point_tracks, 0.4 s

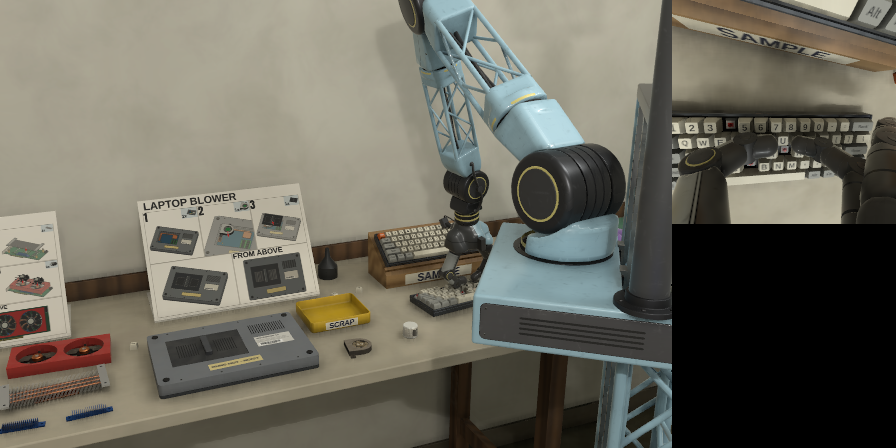R 339 149 1809, 10 89 44, 88 -29 37, 15, tips 0 -19 155, 30 120 161, 0 19 160, -30 124 157. Base. Camera 744, -2 -95 -31
0: (466.4, 239.8, 1.756)
1: (461.9, 283.2, 1.802)
2: (473.0, 278.8, 1.815)
3: (0.000, -0.019, 0.155)
4: (0.030, 0.120, 0.161)
5: (0.000, 0.019, 0.160)
6: (-0.030, 0.124, 0.157)
base: (0.000, 0.000, 0.000)

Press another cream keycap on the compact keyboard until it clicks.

0: (470.6, 230.0, 1.762)
1: (464.8, 274.2, 1.807)
2: (477.2, 268.5, 1.825)
3: (0.000, -0.026, 0.161)
4: (0.030, 0.123, 0.158)
5: (0.000, 0.021, 0.160)
